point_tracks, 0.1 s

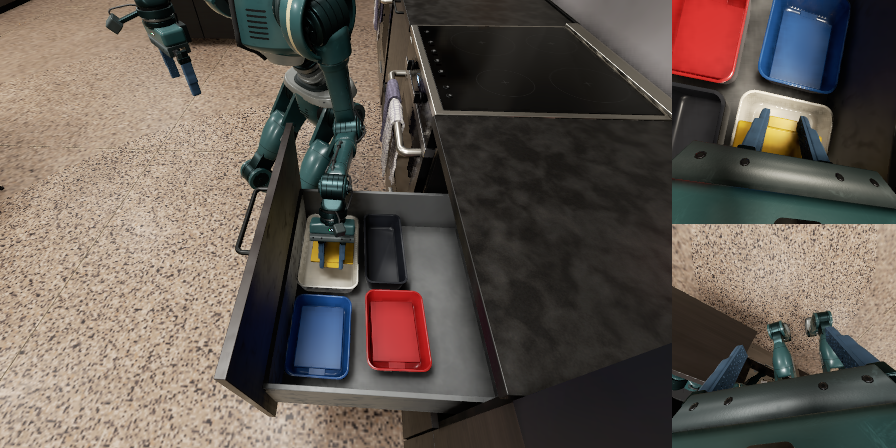R -367 -347 724, 1 63 78, -66 -58 47, 110. L -12 104 793, -3 92 38, -100 -5 4, 39. Camera 787, -1 -63 -78
0: (160.2, 22.4, 0.630)
1: (195.2, 89.3, 0.693)
2: (172.3, 70.4, 0.755)
10: (331.8, 220.3, 0.747)
11: (319.4, 261.7, 0.794)
12: (341.6, 263.0, 0.792)

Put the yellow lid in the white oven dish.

0: (160.1, 22.4, 0.630)
1: (195.1, 89.3, 0.693)
2: (172.2, 70.4, 0.754)
10: (329.7, 222.5, 0.765)
11: (318.5, 262.9, 0.812)
12: (339.0, 264.0, 0.810)
